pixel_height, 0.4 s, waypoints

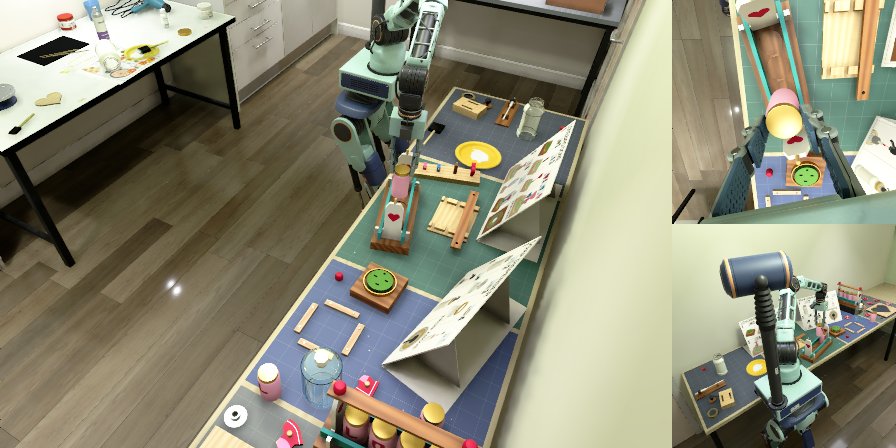R 205 902 1168, 0 100 0, 97 0 -24, 46. Base. Camera 1141, 1 70 72, 100 -1 0

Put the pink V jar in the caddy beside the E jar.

R399186162500500500490 B500500500
